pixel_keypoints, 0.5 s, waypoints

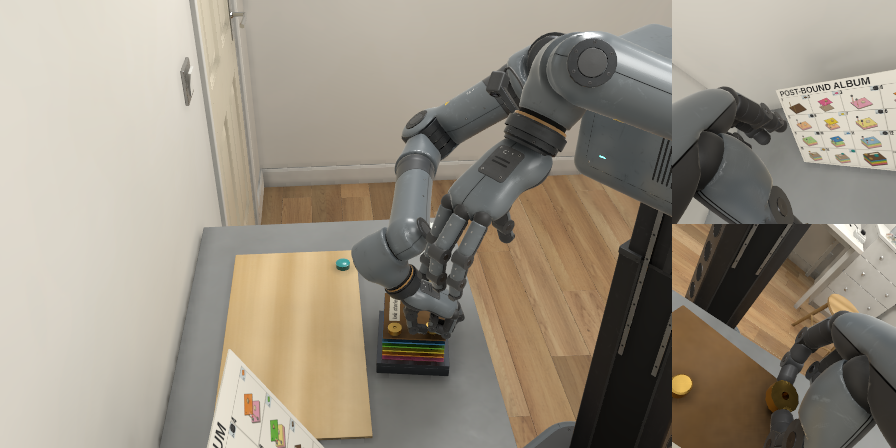R 180 199 1298, 3 81 58, 100 -1 -5, 9, tips 17 27 108, 25 62 109, 6 44 64, -13 42 56. L 152 33 800, 3 82 58, 79 -37 49, 96, tips 17 13 122, 29 -106 123, 6 -107 125, -18 -107 121. Base. Camera 1858, -3 -82 -58

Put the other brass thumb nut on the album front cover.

R600589503591663502601664503t501505498i499493497m500500500r500500500 L643404500 B500500500
